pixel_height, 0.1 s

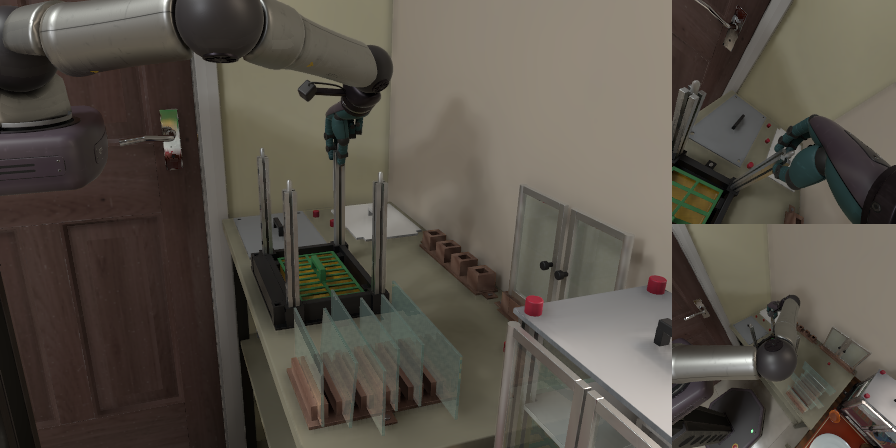R 3 278 1129, -3 98 19, -29 -19 94, 15, tips 14 31 124, 24 61 126, 6 61 125, -10 42 58, -22 41 53. Base. Camera 506, 0 35 94, 100 1 0

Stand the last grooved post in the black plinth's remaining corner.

R337167202500500503485t503507499i498494498m500496499r500500500l500500501 B500500500
